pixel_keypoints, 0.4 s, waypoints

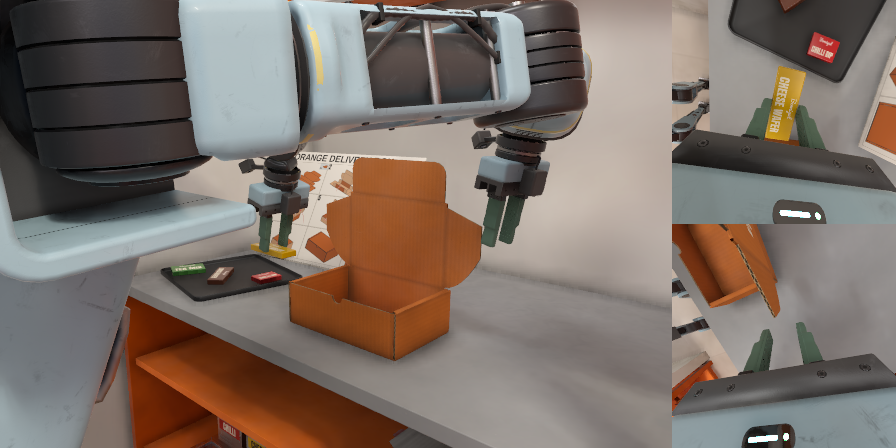R 248 19 820, -13 94 30, 78 -9 62, 34. L -121 36 1046, -15 91 38, 72 -17 68, 35. Base. Camera 361, -1 -98 -20

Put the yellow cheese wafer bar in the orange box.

R678402500 L506463387505553392485562391
